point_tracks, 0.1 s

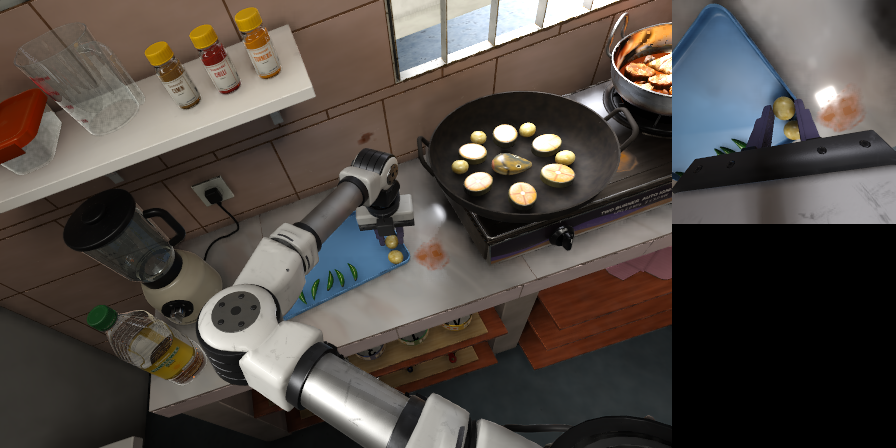R 122 32 840, 24 57 78, 97 -10 -22, 30. Base. Camera 1382, -24 -58 -78
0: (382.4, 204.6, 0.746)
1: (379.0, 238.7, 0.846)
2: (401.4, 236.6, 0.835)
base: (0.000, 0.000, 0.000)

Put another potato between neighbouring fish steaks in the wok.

0: (382.5, 204.6, 0.746)
1: (380.3, 238.6, 0.845)
2: (400.2, 236.7, 0.835)
